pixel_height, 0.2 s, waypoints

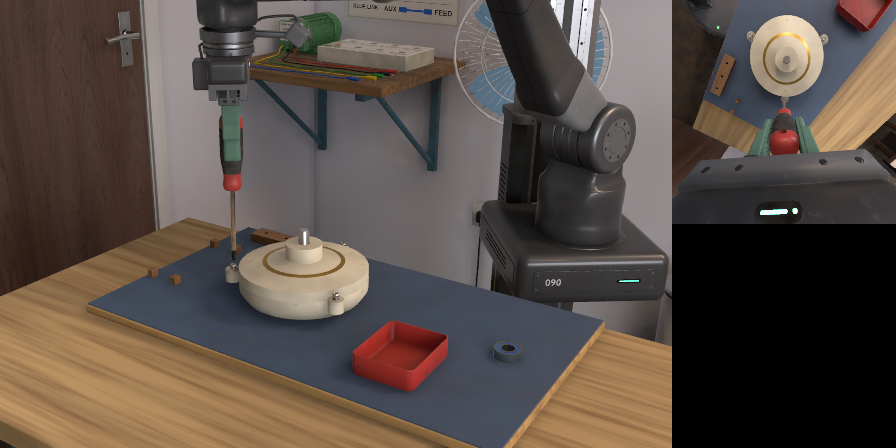R -131 302 1065, 1 100 1, 7 1 -100, 31. Camera 529, 0 36 93, 100 -1 0

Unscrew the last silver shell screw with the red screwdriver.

R232146227500556501490
